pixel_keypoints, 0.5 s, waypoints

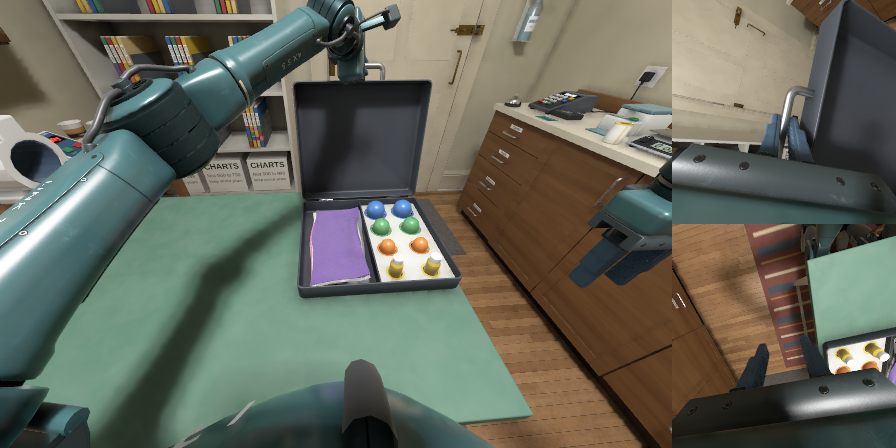R 354 68 303, -1 77 64, -100 4 -6, 44. L 64 -374 540, 35 -26 90, 3 96 26, 12. Base. Head 6 40. Camera 416, 0 -76 -65

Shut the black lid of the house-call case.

L512229486527273488527255491 B500500500
